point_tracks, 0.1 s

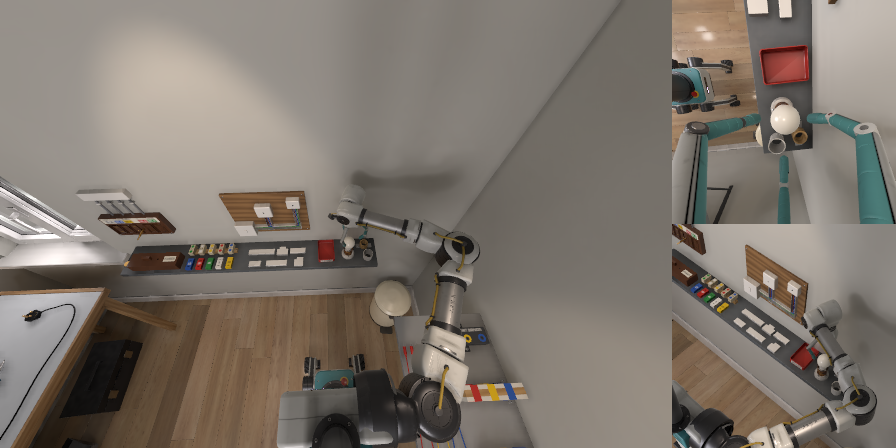R 65 61 1043, 2 53 85, 53 -73 44, 80, tips 0 -46 199, 40 23 200, -40 23 200. Base. Camera 1052, 0 -59 -81
0: (350.0, 222.5, 0.941)
1: (343.5, 244.4, 1.021)
2: (354.2, 228.2, 1.065)
3: (0.000, -0.046, 0.199)
4: (0.040, 0.023, 0.200)
5: (-0.040, 0.023, 0.200)
base: (0.000, 0.000, 0.000)

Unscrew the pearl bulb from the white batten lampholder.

0: (349.5, 223.9, 0.977)
1: (340.5, 244.4, 1.055)
2: (355.8, 232.8, 1.093)
4: (0.041, 0.024, 0.199)
5: (-0.041, 0.024, 0.199)
